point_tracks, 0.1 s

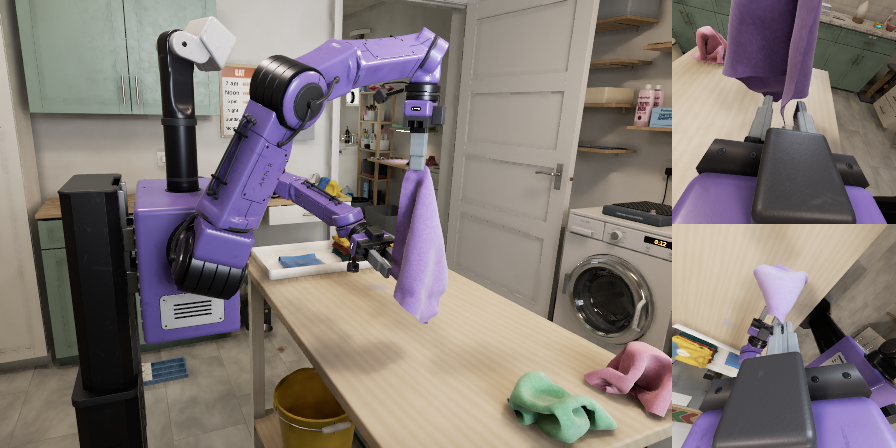R 163 -121 927, -2 97 24, -36 22 -91, 2. L 129 100 1031, 45 50 -74, -88 11 -47, 32. Base. Camera 1357, 2 -97 -24
0: (420.2, 101.1, 0.897)
1: (417.3, 162.3, 0.937)
2: (415.1, 163.5, 0.917)
10: (365.7, 239.7, 1.120)
11: (383.0, 269.7, 1.019)
12: (402.0, 266.1, 1.043)
base: (0.000, 0.000, 0.000)

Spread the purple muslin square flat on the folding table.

0: (420.3, 101.1, 0.897)
1: (417.2, 162.4, 0.936)
2: (415.3, 163.4, 0.917)
10: (365.7, 239.4, 1.120)
11: (389.0, 268.2, 1.026)
12: (396.4, 266.8, 1.036)
